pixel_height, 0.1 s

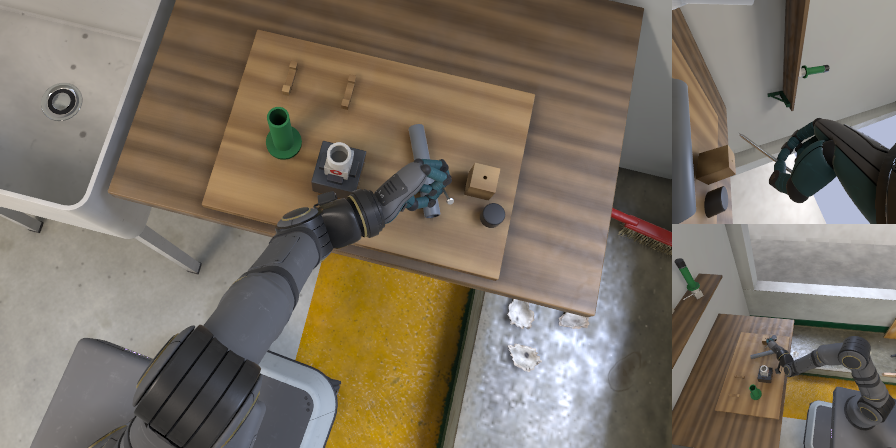R 154 829 248, 81 58 3, 45 -66 60, 0, tips 15 32 91, 17 43 92, 5 38 53. Base. Camera 961, 0 97 23, 100 0 0

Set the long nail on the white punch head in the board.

R423199129517512509500t501506497i500494497m500500500
